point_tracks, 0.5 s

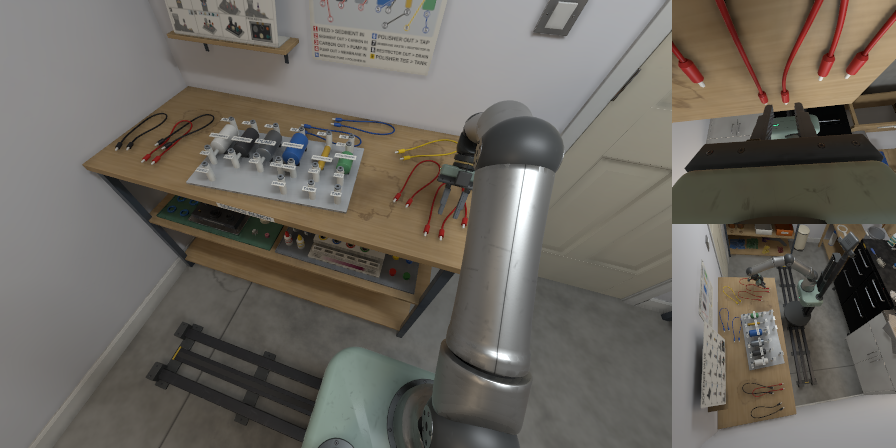R 310 -33 725, -23 93 28, 93 30 -23, 30. Base. Camera 1422, 0 -59 -80
0: (463.6, 168.1, 0.692)
1: (438.4, 208.6, 0.731)
2: (456.9, 213.8, 0.719)
base: (0.000, 0.000, 0.000)

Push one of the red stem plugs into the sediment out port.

0: (462.3, 171.3, 0.695)
1: (437.2, 211.4, 0.734)
2: (455.6, 216.6, 0.723)
